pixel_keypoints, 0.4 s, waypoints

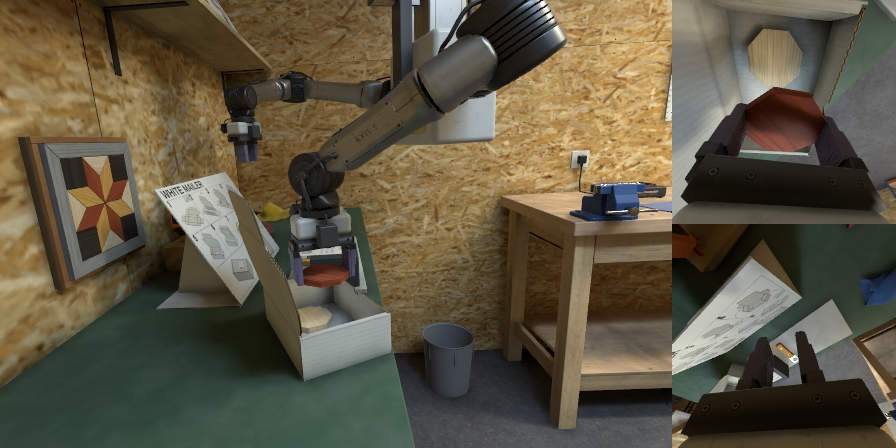R -270 -202 1114, 6 97 22, 50 -22 84, 30. L -22 84 647, 6 97 23, 95 -13 30, 82. Base. Camera 343, -6 -97 -22

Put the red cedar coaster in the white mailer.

R407340500 L483484421512582429461599417 B500500500
